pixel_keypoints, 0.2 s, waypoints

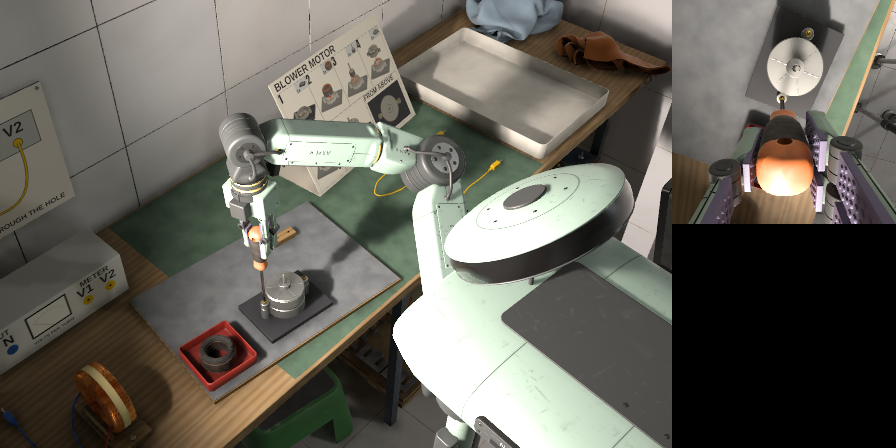R -145 32 1471, 4 69 72, 88 32 -35, 31. Base. Camera 2148, 0 -72 -70

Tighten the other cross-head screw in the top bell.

R416456499417524494428523506
